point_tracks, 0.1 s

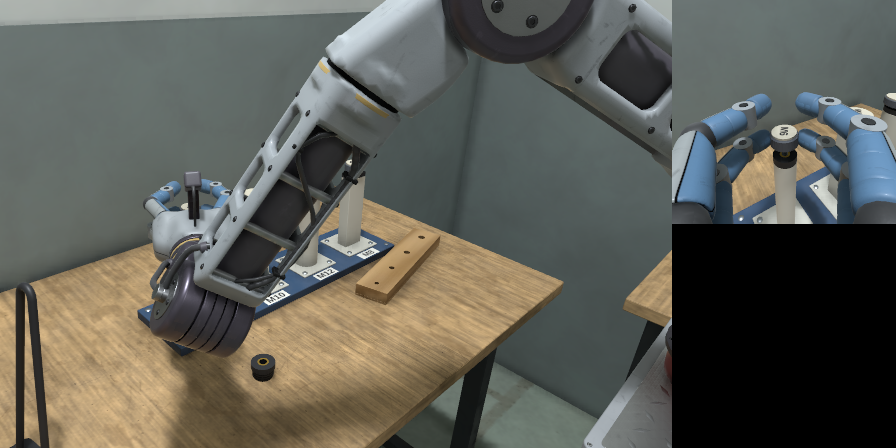R -195 -30 735, -28 -44 85, 96 -8 27, 20, tips 18 -18 146, 18 18 146, -18 19 147, -18 -19 147. Base. Camera 1261, 6 -90 -44
0: (194.4, 242.8, 0.633)
1: (173.5, 201.2, 0.730)
2: (204.3, 199.1, 0.741)
3: (0.018, -0.018, 0.146)
4: (0.018, 0.018, 0.146)
5: (-0.018, 0.019, 0.147)
6: (-0.018, -0.019, 0.147)
base: (0.000, 0.000, 0.000)

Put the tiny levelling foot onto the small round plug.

0: (194.6, 246.7, 0.635)
1: (173.5, 204.8, 0.732)
2: (204.9, 202.6, 0.743)
3: (0.018, -0.019, 0.146)
4: (0.018, 0.020, 0.146)
5: (-0.018, 0.005, 0.141)
6: (-0.018, -0.004, 0.141)
